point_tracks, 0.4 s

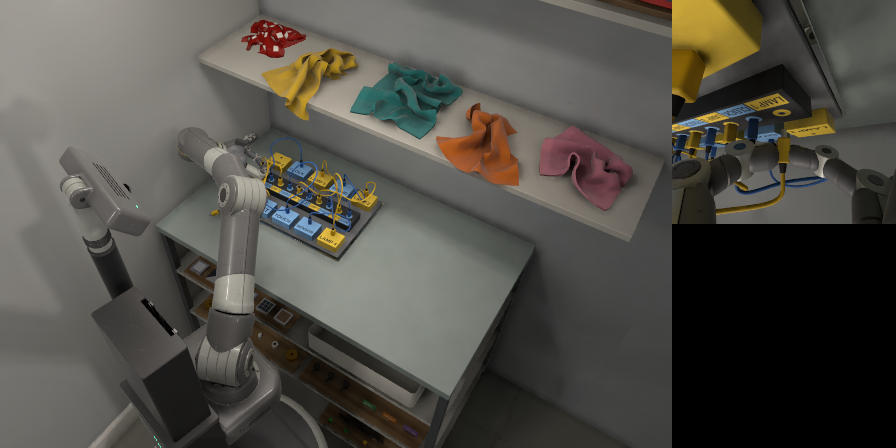R -238 -192 1928, 67 16 73, -44 -70 56, 6, tips 0 -16 157, 30 125 157, 0 13 159, -30 122 159. Base. Camera 1381, 0 -67 -74
0: (234.1, 156.4, 1.840)
1: (264.4, 167.5, 1.920)
2: (261.5, 162.5, 1.935)
3: (0.000, -0.016, 0.157)
4: (0.030, 0.125, 0.157)
5: (0.000, 0.013, 0.159)
6: (-0.030, 0.122, 0.159)
base: (0.000, 0.000, 0.000)

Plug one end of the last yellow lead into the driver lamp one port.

0: (233.6, 159.9, 1.849)
1: (263.9, 170.3, 1.930)
2: (261.6, 166.4, 1.941)
3: (0.000, -0.004, 0.150)
4: (0.030, 0.127, 0.155)
5: (0.000, -0.009, 0.146)
6: (-0.030, 0.127, 0.154)
